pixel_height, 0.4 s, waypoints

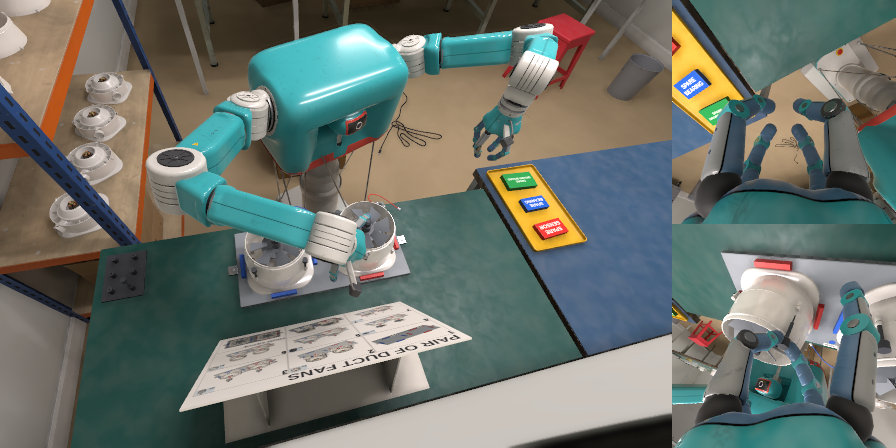R 73 629 342, 24 88 41, -86 0 52, 7, tips 0 -10 122, 76 0 122, 0 10 123, -76 0 122. L 419 584 612, -1 100 -1, -86 -1 -51, 31, tips 0 22 123, 22 0 123, 0 -22 123, -22 0 123. Base. Camera 764, 5 84 54, 100 -6 0

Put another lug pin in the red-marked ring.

R351251132503500500493t500510495i500500500m500486492r500500500 L484150180500499500501t500500499i501500500m500500499r500500500 B500500500
